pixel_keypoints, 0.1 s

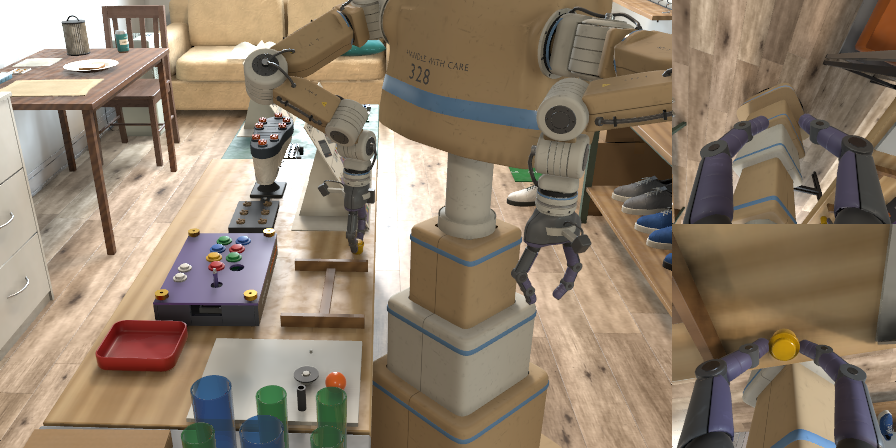R 48 42 1604, 2 91 42, 29 -41 87, 29, tips 0 -23 146, 0 22 146. L 335 111 1128, 2 91 42, -95 14 -27, 32, tips 0 24 146, 0 -24 147. Base. Camera 749, -2 -90 -43

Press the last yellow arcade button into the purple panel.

R520452500518530504522521496t500508497i500487496 L715500500691605499721597501i500500500 B500500500
